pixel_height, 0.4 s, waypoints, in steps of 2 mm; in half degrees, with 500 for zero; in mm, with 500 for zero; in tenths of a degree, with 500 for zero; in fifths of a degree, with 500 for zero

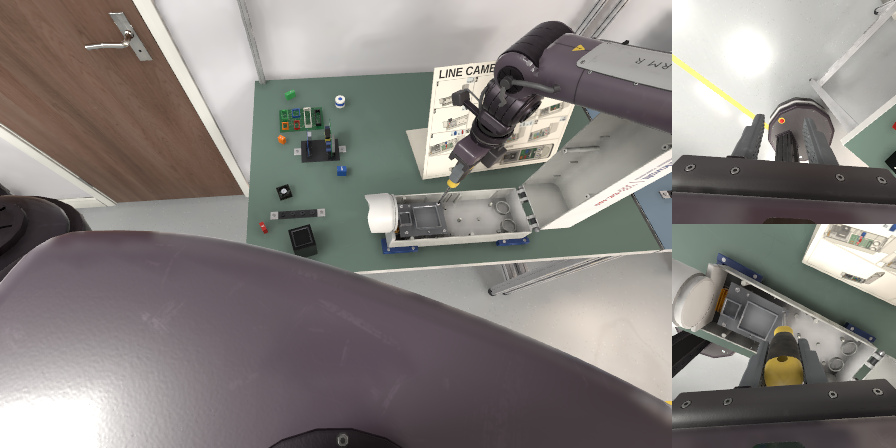R 284 554 374, 0 100 0, 80 0 60, 31. L -485 546 175, 0 100 -1, 76 0 64, 44. Base. Head 20 66. Camera 1600, 0 91 41, 100 0 0

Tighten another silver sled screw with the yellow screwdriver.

R459172522501605500469 L088254527500499499500 B500500500
